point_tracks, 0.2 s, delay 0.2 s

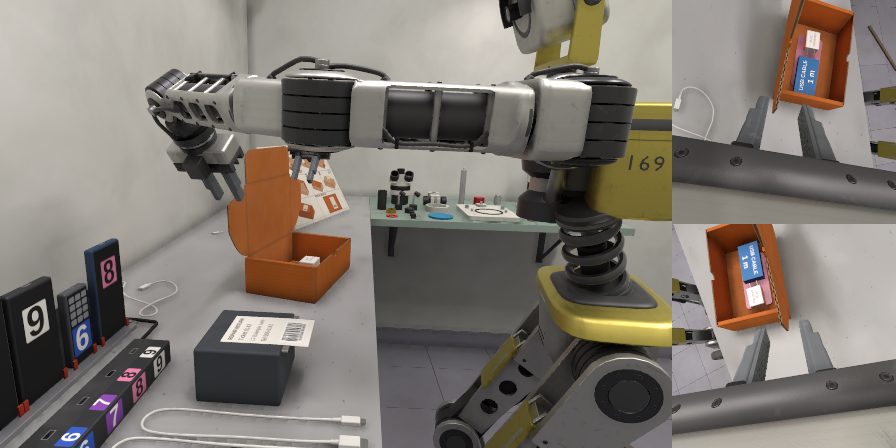R -89 -123 1148, -19 90 -40, -95 -6 31, 34. L -199 -57 799, 20 64 74, 95 7 -32, 34. Base. Camera 354, 2 -97 -23
0: (310.8, 139.5, 1.195)
1: (310.8, 177.0, 1.139)
2: (291.8, 176.4, 1.156)
10: (198.4, 141.2, 0.710)
11: (239.7, 192.5, 0.790)
12: (214.4, 191.2, 0.807)
base: (0.000, 0.000, 0.000)

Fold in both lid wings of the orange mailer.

0: (310.9, 139.3, 1.196)
1: (310.9, 176.7, 1.140)
2: (291.9, 176.1, 1.157)
10: (190.9, 149.8, 0.708)
11: (233.0, 200.5, 0.789)
12: (207.7, 199.0, 0.806)
